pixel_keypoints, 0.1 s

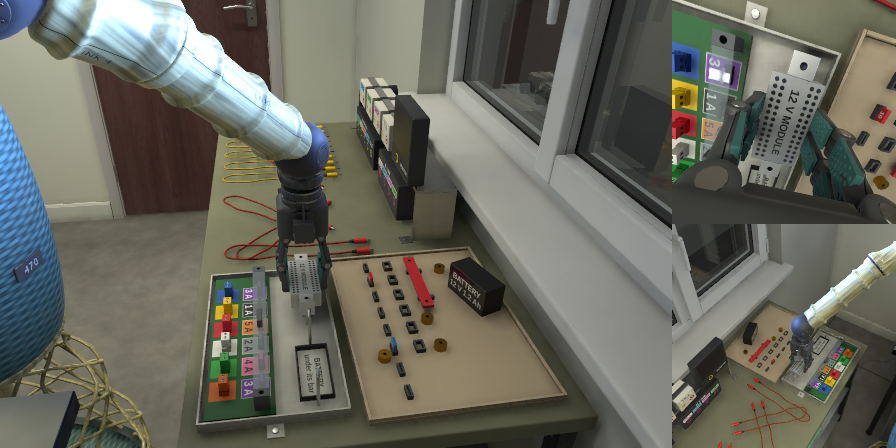R -56 87 932, -1 86 51, 99 -6 11, 51. Base. Camera 620, 0 -86 -51

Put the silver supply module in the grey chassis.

R466496511450586511485582509 B500500500
